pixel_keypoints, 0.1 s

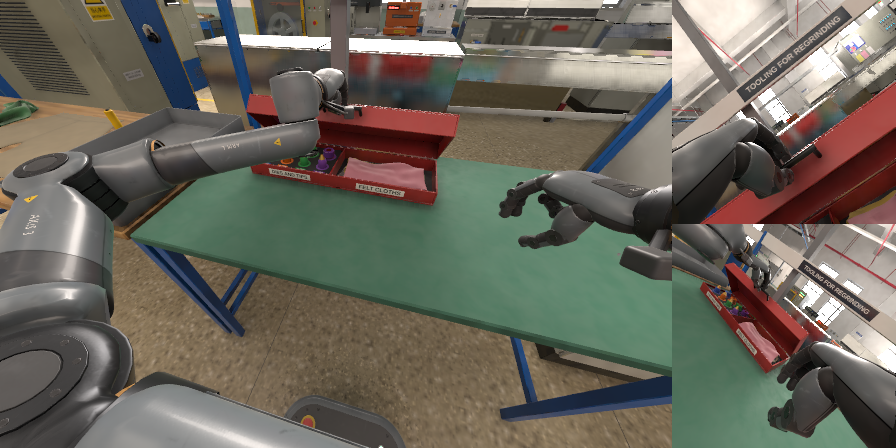R 291 1 354, -3 44 90, -12 -89 44, 34, tips 17 22 123, 26 72 124, 6 72 124, -13 40 67. L 9 -294 568, 20 10 97, -22 97 -6, 3, tips 17 -41 122, 25 -61 124, 6 -61 125, -14 -42 56. Base. Head 14 46. Camera 423, 0 -70 -72

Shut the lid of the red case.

R765427496689521500675479494t500500500i500500500m500500500r500500499 L490277500502333501503325500t500485494i500506498m500509496r500501500 B500500500
